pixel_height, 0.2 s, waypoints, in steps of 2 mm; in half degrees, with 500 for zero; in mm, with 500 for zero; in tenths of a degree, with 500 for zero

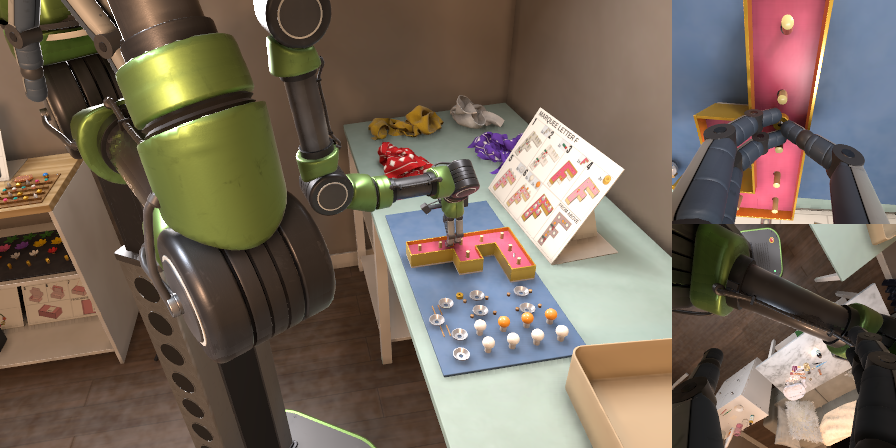R -220 137 430, 0 100 0, 89 0 -45, 126, tips 0 -75 146, 12 74 147, -12 74 147. L 235 875 1180, 0 100 -3, -9 3 100, 0, tips 0 5 141, 12 -11 146, -12 -3 143. Base. Camera 1736, -5 56 83, 100 9 0

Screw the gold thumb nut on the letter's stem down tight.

R092091800 L450239428500565500500t500482490i500521490m500510494 B500500499
